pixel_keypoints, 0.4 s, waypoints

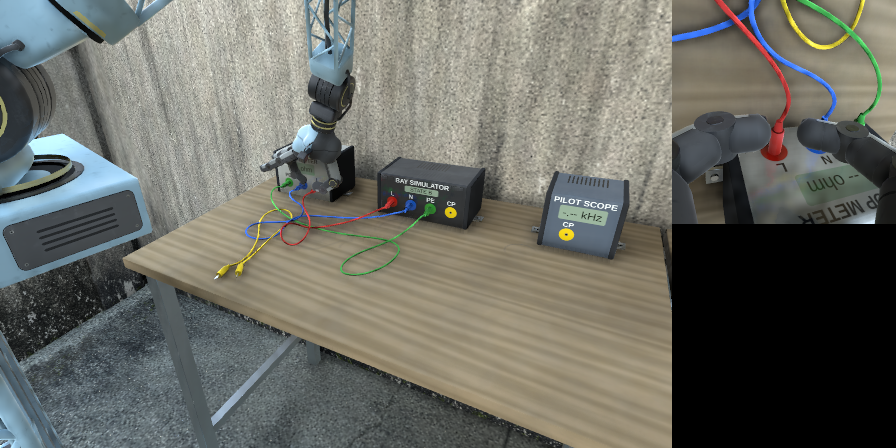R -71 -103 1118, -22 72 65, -87 -45 20, 18, tips 0 -22 158, 30 123 159, 0 20 160, -30 125 157. Camera 489, -5 -89 -46

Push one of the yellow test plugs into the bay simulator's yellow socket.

R478322448476391451461380452t500499500i500503497m500500500r500499500
